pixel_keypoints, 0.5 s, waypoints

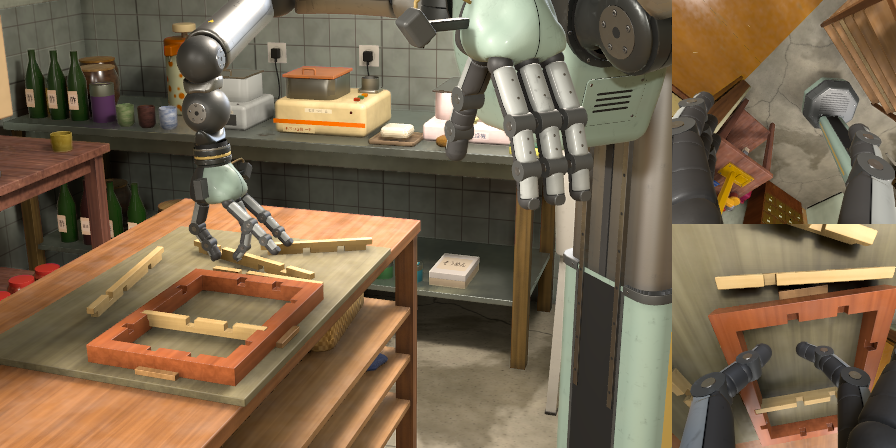R -180 44 1602, 11 96 25, 91 0 -41, 24, tips 0 -22 145, 23 103 129, 0 20 147, -23 103 129. L 136 -50 800, 3 95 31, -39 -28 88, 126, tips 0 76 145, 23 -74 147, 0 -74 147, -23 -74 147. Base. Camera 628, -2 -95 -31

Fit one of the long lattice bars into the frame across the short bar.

R385420529384525526412517542t500500500i500500500m500500500r500500500 L668185500620379500715440500 B500500500
